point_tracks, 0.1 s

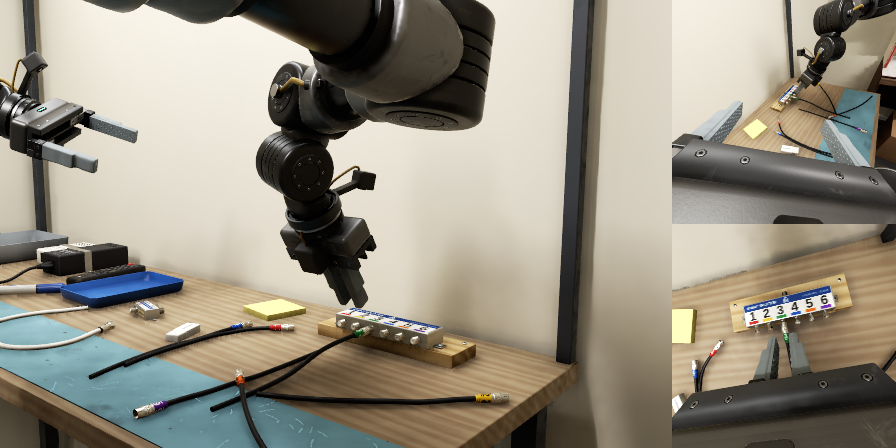R 21 95 902, 34 79 52, 77 9 -63, 16. L -325 -109 971, 95 32 -5, -19 44 -88, 110. Camera 305, 0 -99 -14
0: (319.4, 223.8, 0.840)
1: (340.2, 292.4, 0.914)
2: (361.3, 296.6, 0.891)
10: (31.4, 121.2, 0.977)
11: (85.2, 163.8, 0.914)
12: (129.6, 132.5, 1.028)

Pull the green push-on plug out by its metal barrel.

0: (320.3, 226.9, 0.842)
1: (340.9, 295.0, 0.916)
2: (362.0, 299.4, 0.893)
10: (31.4, 121.1, 0.977)
11: (85.3, 163.8, 0.914)
12: (129.6, 132.5, 1.028)
